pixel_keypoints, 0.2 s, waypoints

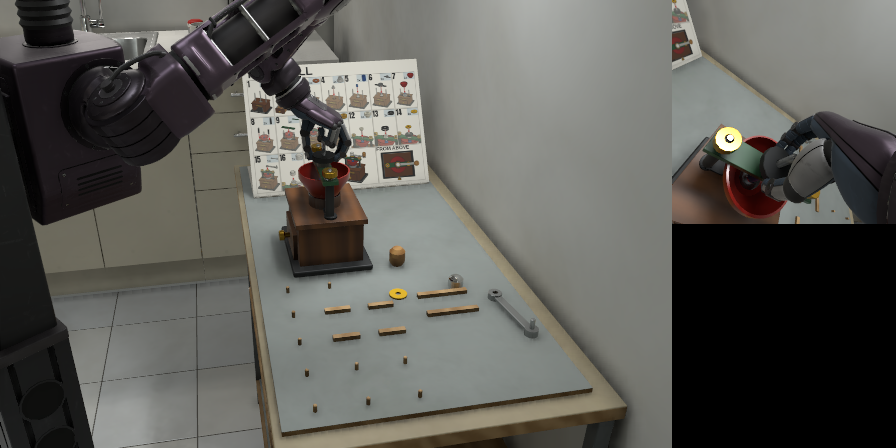R -21 -128 1205, 0 89 46, 100 -1 2, 35, tips 14 14 104, 19 61 105, 5 61 105, -8 35 47, -18 35 43. Base. Camera 656, 0 -89 -46

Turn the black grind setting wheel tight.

R487298500477394499499393501t500501500i500500500m500500500r500500500l500500500 B500500500
